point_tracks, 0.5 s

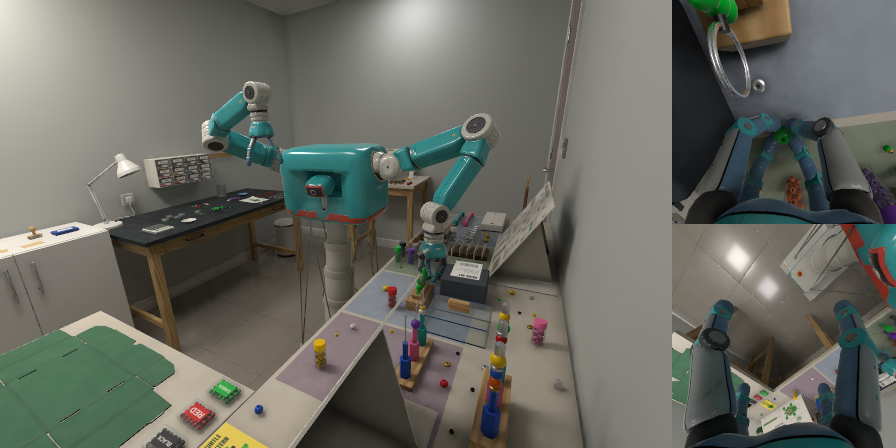R -245 -218 1082, 5 95 29, 85 12 -52, 126, tips 0 -73 123, 72 0 123, 0 72 123, -72 0 123. L 314 174 1035, 4 96 28, -100 6 -7, 15, tips 0 13 123, 14 0 123, 0 -15 123, -14 0 123. Base. Camera 496, -5 -95 -29
0: (259.6, 122.6, 1.047)
1: (248.6, 159.0, 1.120)
2: (279.8, 159.6, 1.045)
3: (0.000, -0.073, 0.123)
4: (0.072, 0.000, 0.123)
5: (0.000, 0.072, 0.123)
6: (-0.072, 0.000, 0.123)
10: (432.4, 241.5, 1.001)
11: (425.5, 276.3, 1.034)
12: (435.8, 275.5, 1.037)
13: (0.000, 0.013, 0.123)
14: (0.014, 0.000, 0.123)
15: (0.000, -0.015, 0.123)
16: (-0.014, 0.000, 0.123)
base: (0.000, 0.000, 0.000)

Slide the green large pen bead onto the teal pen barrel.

0: (259.6, 122.6, 1.047)
1: (248.7, 159.0, 1.120)
2: (279.9, 159.6, 1.044)
10: (432.9, 232.0, 0.993)
11: (428.0, 267.2, 1.026)
12: (434.0, 266.8, 1.028)
13: (0.000, 0.006, 0.120)
14: (0.005, 0.000, 0.118)
15: (0.000, -0.006, 0.118)
16: (-0.005, 0.000, 0.118)
